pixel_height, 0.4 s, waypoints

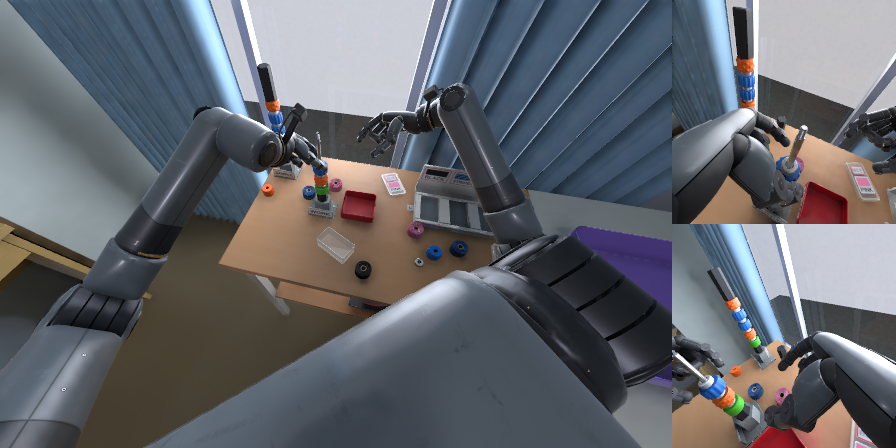R 90 387 516, -69 63 -37, -39 11 91, 33, tips 17 12 123, 27 80 125, 6 44 75, -13 40 66. L -49 378 449, 65 73 20, 44 -15 -88, 33, tips 16 -12 123, 27 -80 125, 6 -44 74, -13 -40 67. Base. Head -27 56. Camera 579, 0 83 56, 100 0 0

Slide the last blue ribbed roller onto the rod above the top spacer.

R368145192500500500499t500500500i500500500m500500500r500500499 L303159210500500500501t500500500i500500500m500500500r500500500 B500500500 E501500
